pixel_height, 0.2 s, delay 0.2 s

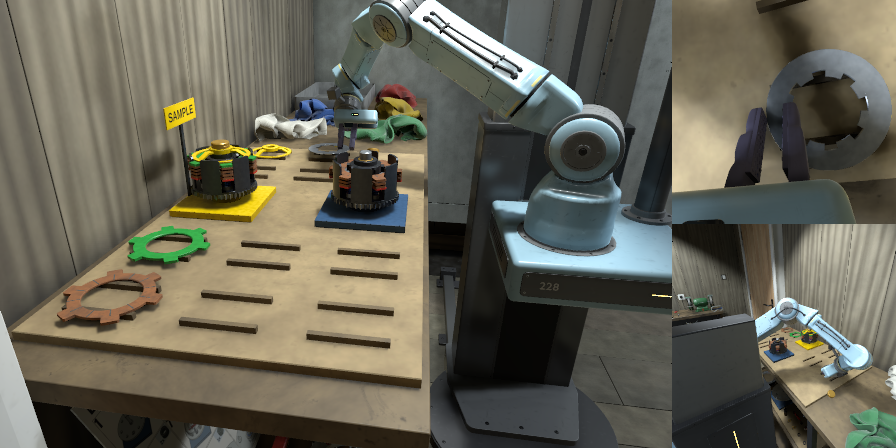R 16 294 1137, -11 74 -66, -99 0 17, 16. Base. Camera 343, 0 41 91, 100 0 0

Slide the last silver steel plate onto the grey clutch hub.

R344142057500500500493 B500500500
